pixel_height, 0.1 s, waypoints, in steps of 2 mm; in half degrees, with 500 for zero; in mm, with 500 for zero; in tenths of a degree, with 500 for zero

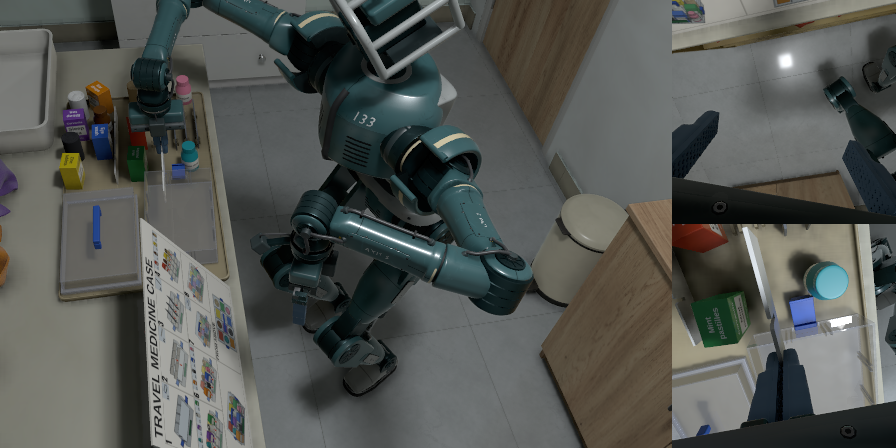R -295 1079 1075, -1 100 3, 98 0 19, 2. L 38 986 650, 0 100 0, 20 0 98, 110. Base. Camera 2008, 7 77 63, 100 -9 0

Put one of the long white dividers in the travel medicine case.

R163181463501502500498 L306289511500500500500 B500500500
